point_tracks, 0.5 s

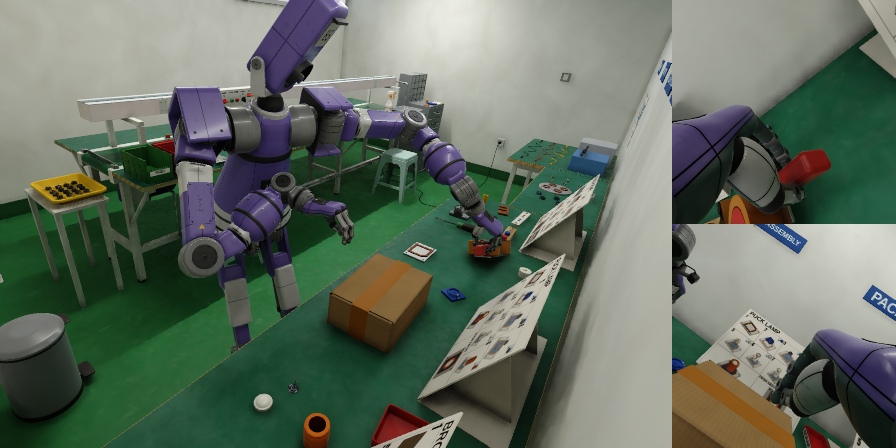R 30 36 1031, 45 88 15, 77 -30 -57, 0, tips 12 51 121, 21 45 123, 4 54 126, -13 51 122. L 492 81 1258, 1 80 60, -91 -24 34, 19, tips 20 -24 125, 21 -57 126, 4 -59 126, -11 -42 115. Base. Camera 1522, 8 -88 -46
0: (325.9, 197.2, 1.012)
1: (343.1, 237.4, 1.036)
2: (348.9, 235.4, 1.025)
3: (0.012, 0.051, 0.121)
4: (0.021, 0.045, 0.123)
5: (0.004, 0.054, 0.126)
6: (-0.013, 0.051, 0.122)
10: (491.8, 218.3, 1.186)
11: (477.2, 246.0, 1.265)
12: (489.5, 249.1, 1.252)
13: (0.020, -0.024, 0.125)
14: (0.021, -0.057, 0.126)
15: (0.004, -0.059, 0.126)
16: (-0.011, -0.042, 0.115)
base: (0.000, 0.000, 0.000)

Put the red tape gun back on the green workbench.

0: (326.1, 197.1, 1.013)
1: (343.3, 237.3, 1.037)
2: (349.1, 235.3, 1.025)
3: (0.018, 0.072, 0.109)
4: (0.019, 0.032, 0.117)
5: (0.005, 0.042, 0.120)
10: (488.1, 231.5, 1.205)
11: (475.0, 260.0, 1.275)
12: (482.5, 262.0, 1.267)
13: (0.019, -0.059, 0.111)
14: (0.020, -0.039, 0.117)
15: (0.004, -0.046, 0.120)
16: (-0.013, -0.055, 0.122)
